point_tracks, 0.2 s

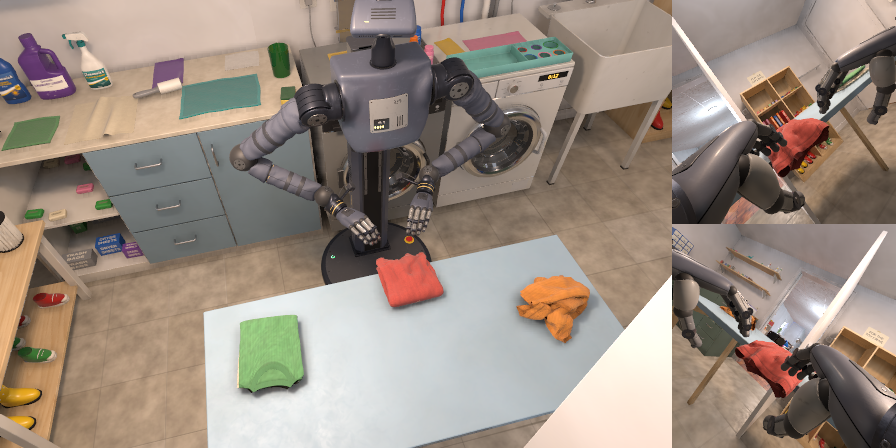R 119 49 1577, 52 83 21, 44 -5 -90, 67, tips 15 6 124, 21 88 126, 4 88 126, -12 89 122, -27 90 109. L 263 19 1591, -18 97 14, 24 -9 97, 67, tips 15 -6 125, 21 -88 126, 4 -88 125, -13 -89 122, -27 -90 109. Base. Camera 1237, -6 -66 -75
0: (351.4, 208.3, 1.551)
1: (363.1, 237.5, 1.616)
2: (376.0, 236.9, 1.538)
3: (0.015, 0.006, 0.124)
4: (0.021, 0.088, 0.126)
5: (0.004, 0.088, 0.126)
6: (-0.012, 0.089, 0.122)
7: (-0.027, 0.090, 0.109)
10: (417.7, 194.5, 1.575)
11: (411.5, 227.2, 1.633)
12: (409.4, 229.7, 1.549)
13: (0.015, -0.006, 0.125)
14: (0.021, -0.088, 0.126)
15: (0.004, -0.088, 0.125)
16: (-0.013, -0.089, 0.122)
17: (-0.027, -0.090, 0.109)
base: (0.000, 0.000, 0.000)

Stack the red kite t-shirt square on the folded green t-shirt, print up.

0: (350.8, 209.4, 1.563)
1: (363.8, 239.8, 1.620)
2: (376.4, 236.8, 1.532)
3: (0.015, 0.001, 0.124)
4: (0.021, 0.093, 0.126)
5: (0.004, 0.093, 0.126)
6: (-0.013, 0.093, 0.122)
7: (-0.027, 0.094, 0.107)
10: (417.3, 195.7, 1.587)
11: (411.4, 229.7, 1.637)
12: (409.9, 229.7, 1.543)
13: (0.015, -0.001, 0.125)
14: (0.021, -0.093, 0.126)
15: (0.004, -0.093, 0.126)
16: (-0.013, -0.094, 0.122)
17: (-0.028, -0.095, 0.107)
